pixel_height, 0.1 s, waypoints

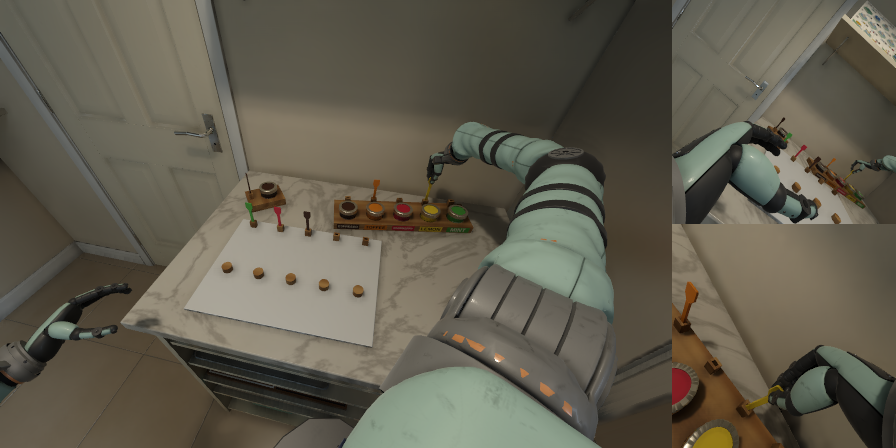R 314 459 709, -1 100 -1, -14 0 99, 0, tips 14 34 104, 17 46 105, 4 44 103. L -368 439 245, 95 3 30, 30 0 -95, 68, tips 13 1 104, 18 -80 106, 3 -80 105. Base. Head -48 41. Camera 587, 2 68 73, 100 -3 0

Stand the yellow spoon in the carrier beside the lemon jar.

R430183114500501500500t502513495i500492497m500496498 L115307148500500500501t500500500i500500500m500500500 B500500500 E503499
